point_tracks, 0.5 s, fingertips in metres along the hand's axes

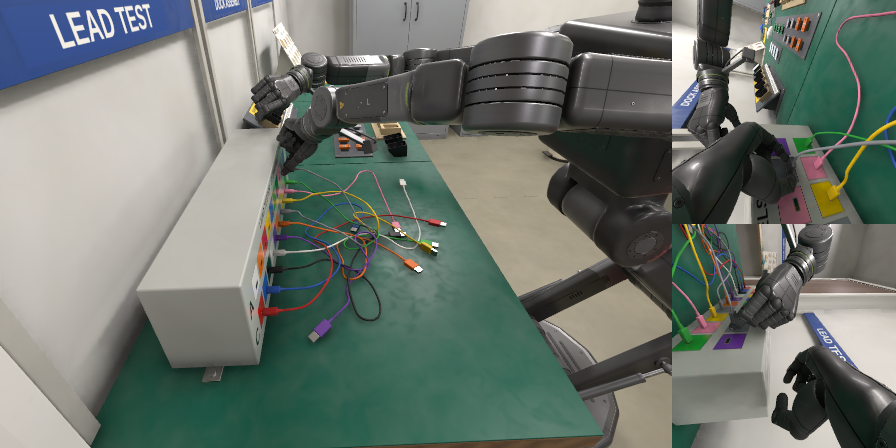R -190 -242 819, -78 62 4, 12 21 -97, 6, tips 17 31 106, 18 62 108, 6 43 74, -10 40 66, -21 39 59. L -109 -129 782, -60 66 46, 6 61 -79, 12, tips 14 -28 124, 16 -64 126, 6 -45 63, -10 -44 56, -22 -42 50. Base. Camera 431, -2 -83 -56
0: (293.6, 86.8, 0.815)
1: (254.3, 119.9, 0.832)
2: (253.1, 119.0, 0.807)
3 thumb: (0.017, 0.031, 0.106)
4 index: (0.018, 0.062, 0.108)
5 middle: (0.006, 0.043, 0.074)
6 ring: (-0.010, 0.040, 0.066)
7 little: (-0.021, 0.039, 0.059)
10: (317.1, 122.8, 0.727)
11: (285.7, 168.6, 0.770)
12: (286.5, 161.8, 0.795)
13 thumb: (0.014, -0.028, 0.124)
14 index: (0.016, -0.064, 0.126)
15 middle: (0.006, -0.045, 0.063)
16 ring: (-0.010, -0.044, 0.056)
17 little: (-0.022, -0.042, 0.050)
base: (0.000, 0.000, 0.000)

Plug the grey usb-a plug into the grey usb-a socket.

0: (293.4, 86.9, 0.815)
1: (254.2, 120.1, 0.832)
2: (253.0, 119.2, 0.807)
3 thumb: (0.017, 0.031, 0.107)
5 middle: (0.006, 0.043, 0.073)
10: (325.2, 121.0, 0.729)
11: (295.7, 168.6, 0.771)
12: (296.4, 162.5, 0.797)
14 index: (0.015, -0.064, 0.126)
15 middle: (0.006, -0.046, 0.068)
16 ring: (-0.009, -0.040, 0.060)
17 little: (-0.022, -0.040, 0.054)
